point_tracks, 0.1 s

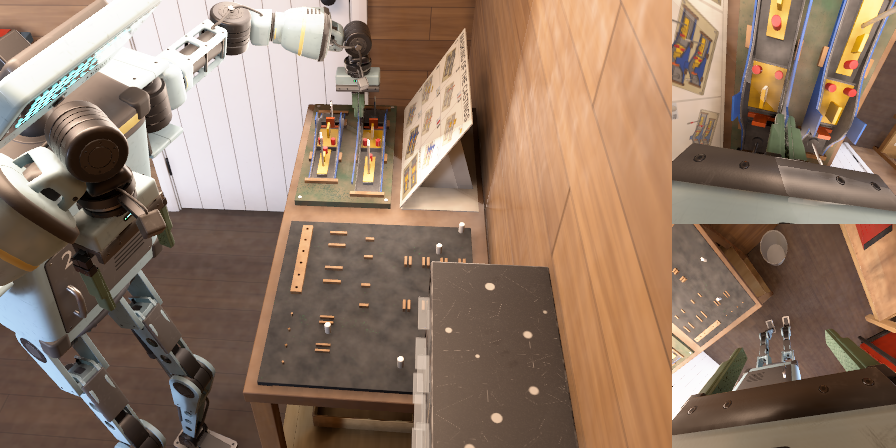R -261 58 860, 5 71 70, -47 64 -61, 110. L 61 -300 1751, 4 74 67, -99 -4 11, 2. Base. Camera 1124, -5 -71 -70
0: (109.3, 199.9, 0.776)
1: (166.8, 234.9, 0.900)
2: (101.9, 302.6, 0.821)
10: (356.9, 70.3, 1.671)
11: (353.8, 110.5, 1.752)
12: (362.0, 110.7, 1.750)
base: (0.000, 0.000, 0.000)

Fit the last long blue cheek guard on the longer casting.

10: (357.7, 71.3, 1.672)
11: (354.9, 111.5, 1.754)
12: (362.4, 111.6, 1.752)
